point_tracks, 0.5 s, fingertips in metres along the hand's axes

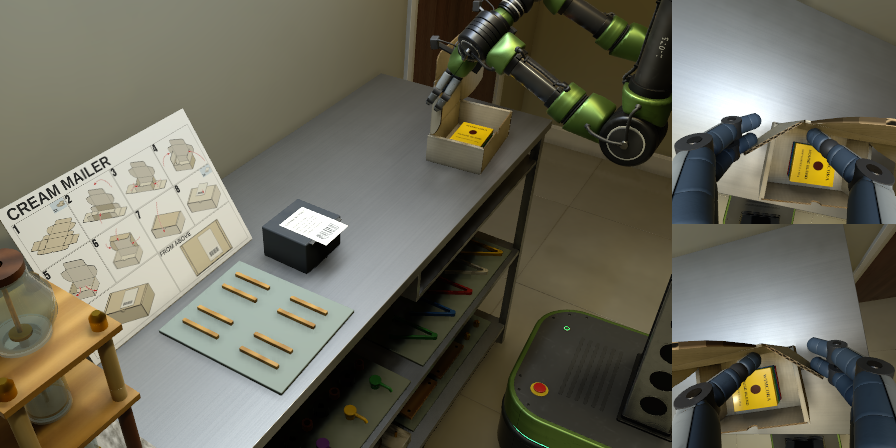R 342 -410 1747, -43 61 66, 58 -37 72, 49, tips 0 -33 146, 12 32 146, -12 35 147. L 237 -298 1596, -37 55 75, 38 -65 66, 49, tips 0 32 145, 12 -32 147, -12 -35 147. Base. Camera 891, 0 -80 -59
0: (498.5, 22.0, 1.668)
1: (464.5, 63.2, 1.723)
2: (476.7, 57.6, 1.772)
3 thumb: (0.000, -0.033, 0.146)
4 index: (0.012, 0.032, 0.146)
5 middle: (-0.012, 0.035, 0.147)
10: (464.6, 55.4, 1.506)
11: (442.3, 85.6, 1.619)
12: (433.9, 101.4, 1.573)
13 thumb: (0.000, 0.032, 0.145)
14 index: (0.012, -0.032, 0.147)
15 middle: (-0.012, -0.035, 0.147)
base: (0.000, 0.000, 0.000)

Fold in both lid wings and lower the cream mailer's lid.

0: (496.4, 26.5, 1.639)
1: (460.3, 66.3, 1.697)
2: (475.8, 63.7, 1.742)
3 thumb: (0.000, -0.034, 0.146)
5 middle: (-0.012, 0.029, 0.146)
10: (473.0, 49.4, 1.528)
11: (447.7, 79.0, 1.639)
12: (444.4, 96.2, 1.595)
13 thumb: (0.000, 0.033, 0.145)
15 middle: (-0.012, -0.029, 0.146)
